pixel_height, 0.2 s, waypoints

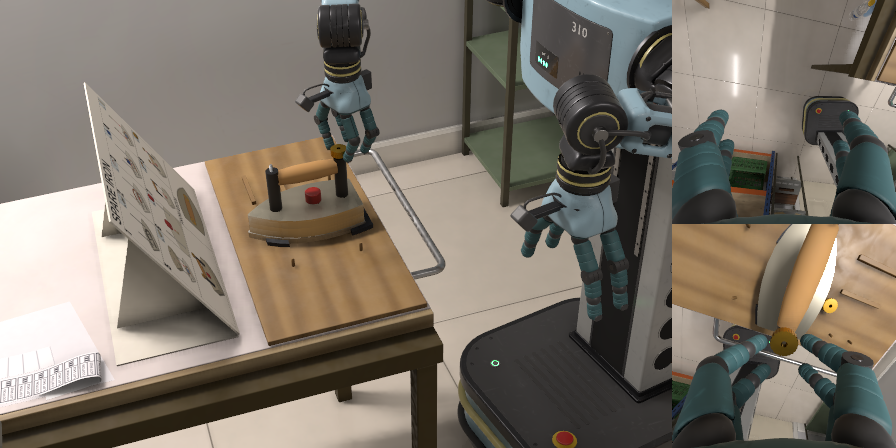R -34 905 1430, 0 100 0, -60 0 80, 33, tips 18 -25 131, 19 25 131, -19 24 130, -19 -24 131. L 239 779 920, 0 100 0, -44 0 90, 112, tips 19 66 131, 19 -66 131, -19 -66 131, -19 66 131. Base. Camera 1057, -4 60 80, 100 6 0

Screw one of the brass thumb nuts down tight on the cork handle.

R341142152500420500499t500500500i500500500m500500500 L572272277 B500500500
